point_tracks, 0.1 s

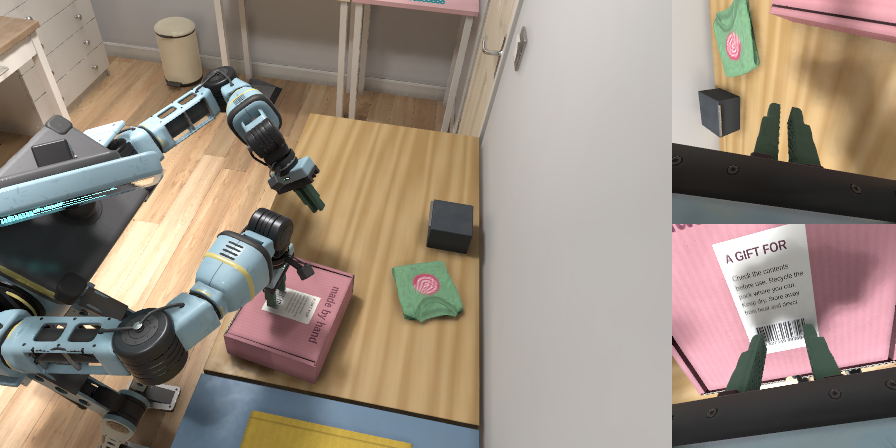R -134 157 1154, -3 71 71, -33 66 -68, 40. L -47 -44 1247, 55 72 43, -76 22 61, 10. Base. Camera 1813, 4 -70 -71
0: (272.2, 257.7, 1.069)
1: (280.6, 283.1, 1.174)
2: (269.7, 303.1, 1.134)
10: (286.8, 167.1, 1.196)
11: (311.3, 206.3, 1.256)
12: (320.5, 203.3, 1.238)
base: (0.000, 0.000, 0.000)

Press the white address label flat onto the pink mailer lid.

0: (270.7, 259.2, 1.075)
1: (279.1, 284.3, 1.180)
2: (268.2, 304.2, 1.139)
10: (286.9, 167.1, 1.196)
11: (311.3, 206.4, 1.256)
12: (320.5, 203.4, 1.238)
